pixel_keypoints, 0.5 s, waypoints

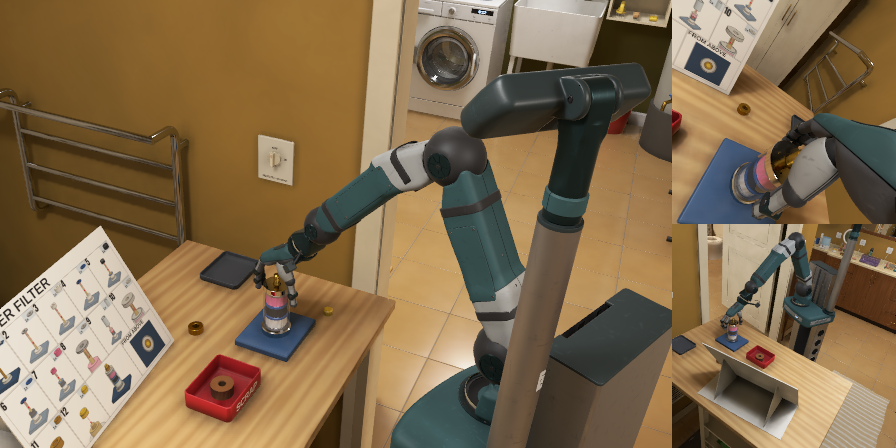R -130 147 1535, -5 87 50, -75 -36 56, 85, tips 15 -4 125, 21 97 125, 4 96 125. Base. Camera 1020, 5 -87 -50

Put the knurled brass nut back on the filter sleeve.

R440485475457572477424545476t500500500i500500500m500500500
